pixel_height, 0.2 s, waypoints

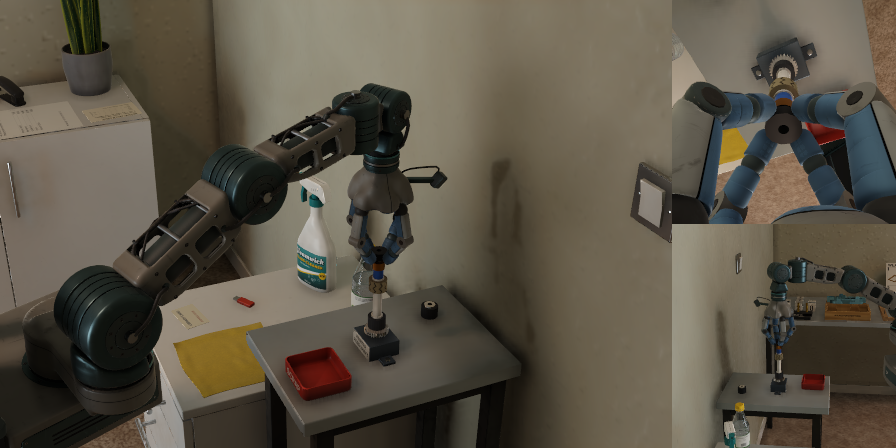R 79 823 1432, 0 100 0, -69 0 -73, 24, tips 0 -22 157, 22 0 157, 0 21 157, -21 0 157. Base. Camera 1028, 0 47 88, 100 -1 0

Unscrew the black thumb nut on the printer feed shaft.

R378249206500511500506t500496500i504500500m500505500r495500500 B500500500
